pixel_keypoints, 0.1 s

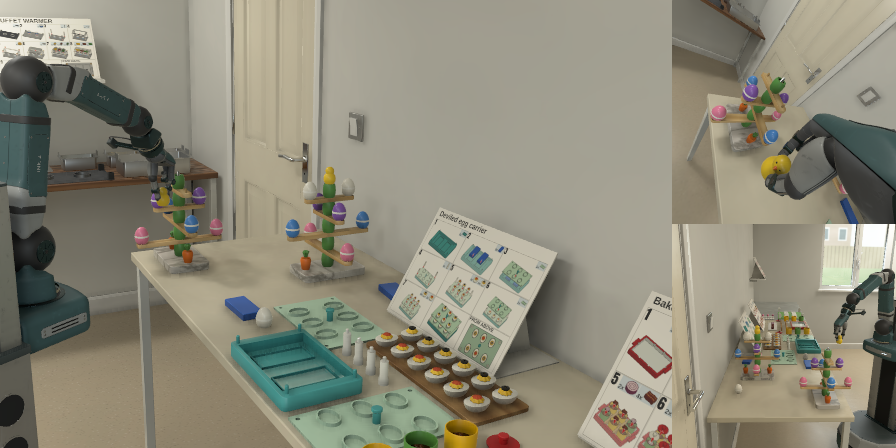R -459 -81 1996, -2 96 27, 40 -24 89, 16, tips 15 25 124, 15 66 125, 7 45 63. Base. Camera 745, 3 -96 -27

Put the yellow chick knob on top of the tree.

R310369493310438497314436490t501509498i501491498m500500500 B500500500
